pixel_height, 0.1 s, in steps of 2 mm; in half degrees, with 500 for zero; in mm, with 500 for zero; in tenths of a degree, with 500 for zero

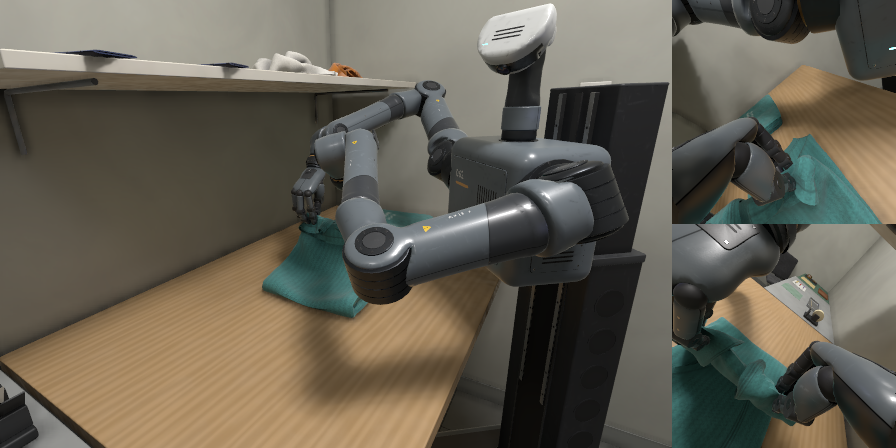R -73 293 971, 1 100 0, -54 1 -84, 2, tips 16 34 124, 24 51 125, 6 53 125, -13 48 122. L 62 290 889, 1 100 0, -54 0 -84, 3, tips 15 -31 123, 24 -50 125, 6 -50 125, -13 -49 121. Base. Camera 1251, -1 31 95, 100 3 0

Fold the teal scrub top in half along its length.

R310218479500498500498t507543478i498475487m500486492r501499500 L363225481500498500497t507458480i498525487m500515492r501502499 B500500490
